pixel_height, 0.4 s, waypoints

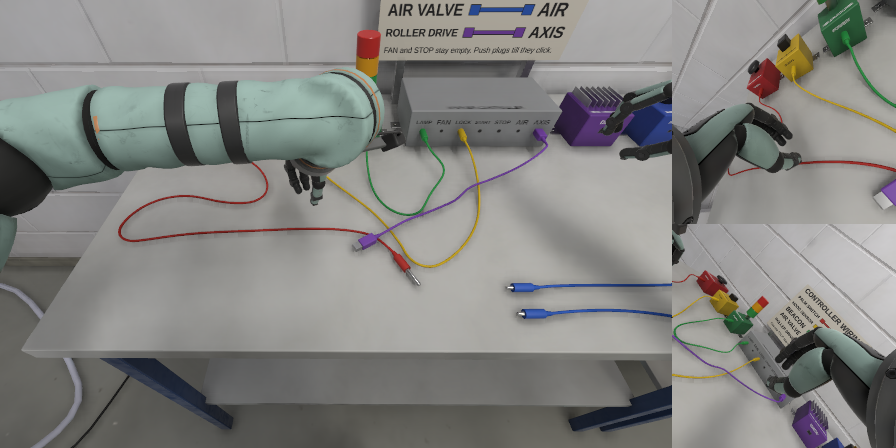R 349 222 328, -21 88 43, -38 -48 79, 21, tips 13 23 104, 18 57 106, 4 56 105. L -42 328 350, 0 100 0, 54 0 -84, 21, tips 12 -23 105, 18 -56 106, 3 -56 105. Base. Head 0 34. Camera 408, 0 75 66, 100 0 0

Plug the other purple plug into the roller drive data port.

R621138187500500500501t500500500i500500500m499500500 L307191080500500500501t500500500 B474425501 E500499
